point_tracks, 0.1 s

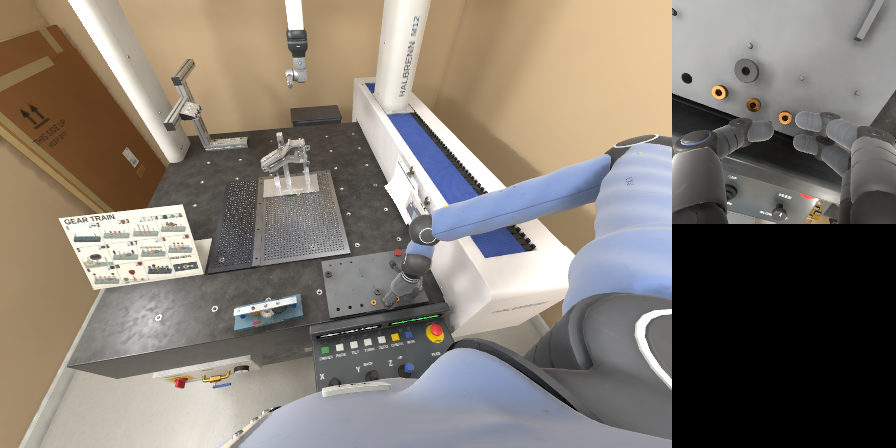R 233 279 879, 0 66 75, 88 -35 31, 24, tips 0 -24 158, 15 22 161, -15 23 160. Base. Camera 873, 0 -66 -75
0: (405.0, 283.1, 0.789)
1: (392.9, 300.8, 0.872)
2: (402.3, 295.5, 0.886)
3: (0.000, -0.024, 0.158)
4: (0.015, 0.022, 0.161)
5: (-0.015, 0.023, 0.160)
base: (0.000, 0.000, 0.000)

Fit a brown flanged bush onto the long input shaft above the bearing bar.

0: (405.0, 284.2, 0.793)
1: (392.9, 301.7, 0.877)
2: (402.3, 296.4, 0.890)
4: (0.015, 0.023, 0.161)
